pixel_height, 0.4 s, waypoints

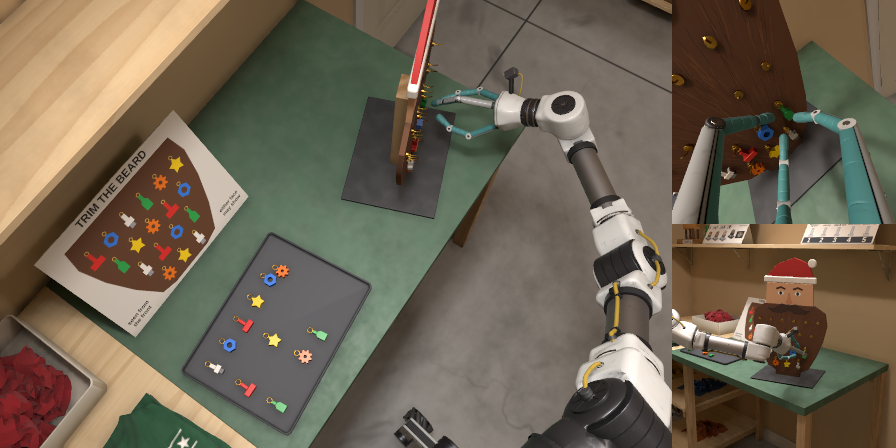R 198 1270 809, -81 45 37, 53 84 13, 33, tips 0 -23 199, 20 12 200, -19 11 199. Base. Camera 1415, -3 93 38, 100 3 0

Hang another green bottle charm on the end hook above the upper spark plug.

R446168126462483474501t500500500i501500500m500500500 B500500500
